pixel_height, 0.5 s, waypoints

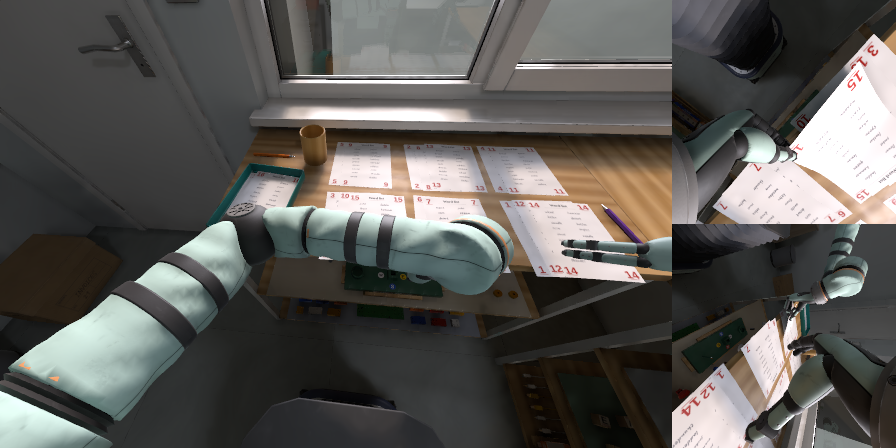R 416 323 173, 6 82 57, -99 0 11, 81, tips 13 -20 99, 18 98 100, 3 99 100. L 140 404 231, 10 50 86, 6 -87 50, 0, tips 13 -37 105, 14 -45 106, 6 -37 60. Base. Head 6 36. Camera 450, -3 80 59, 100 3 0

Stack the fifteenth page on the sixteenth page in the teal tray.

R607251127t500501500i500500500m500500500 L423205148500500500500t501492497i501507498m500500498 B500500500
